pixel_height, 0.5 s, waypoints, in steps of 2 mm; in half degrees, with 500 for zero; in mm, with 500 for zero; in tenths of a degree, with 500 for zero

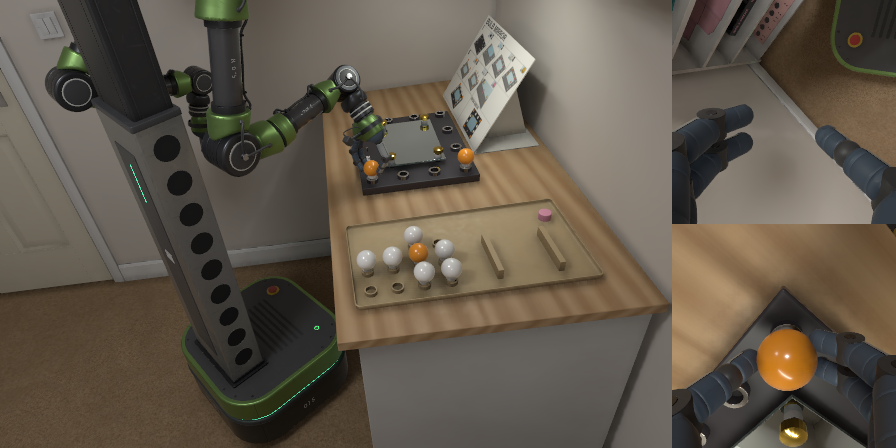R 9 720 1180, 0 100 1, -75 0 66, 35, tips 0 -25 145, 12 26 146, -12 28 147. L -452 752 1447, 30 92 25, -70 39 -60, 46, tips 0 32 145, 12 -31 147, -12 -30 147. Base. Camera 1594, -7 61 79, 99 12 0

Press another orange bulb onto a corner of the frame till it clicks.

R371172428500500500485t500527489i500479494m500477492 L224146421500500500501t500501500i500500500m500500500 B500500500
